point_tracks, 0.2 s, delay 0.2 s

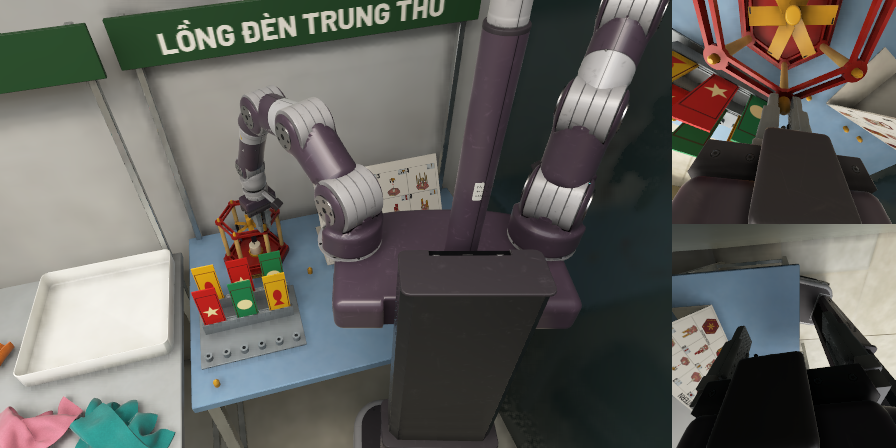R 538 -41 1111, 4 72 69, 35 64 -69, 94. L -219 4 1389, 5 73 68, 79 -45 41, 16. Base. Camera 1140, -5 -72 -69
0: (573.1, 166.0, 1.029)
1: (542.1, 192.2, 1.151)
2: (574.2, 221.1, 1.072)
10: (255.8, 193.7, 1.306)
11: (267.7, 221.6, 1.396)
12: (257.5, 227.0, 1.381)
base: (0.000, 0.000, 0.000)

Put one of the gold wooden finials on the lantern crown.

0: (573.3, 166.1, 1.028)
1: (542.3, 192.3, 1.151)
2: (574.4, 221.2, 1.072)
10: (256.0, 194.2, 1.308)
11: (265.6, 223.2, 1.394)
12: (259.9, 226.3, 1.386)
